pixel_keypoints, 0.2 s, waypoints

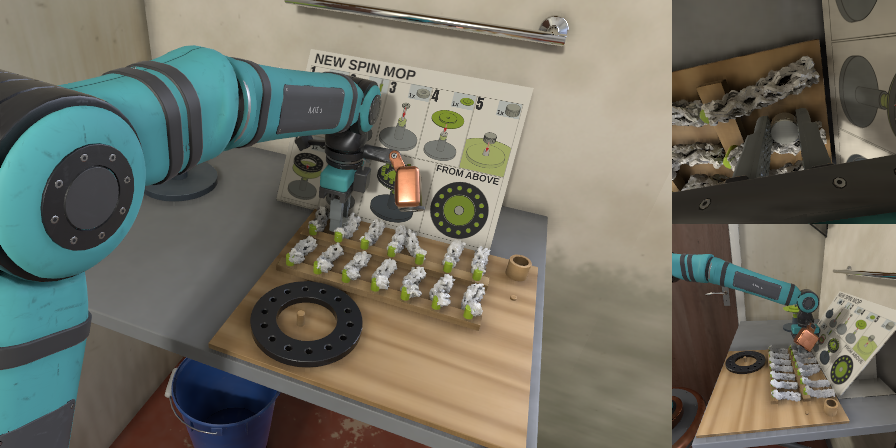R 5 -6 936, -7 83 56, 33 -51 80, 25. Camera 545, 7 -83 -56

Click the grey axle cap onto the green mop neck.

R493336460487436474491428453
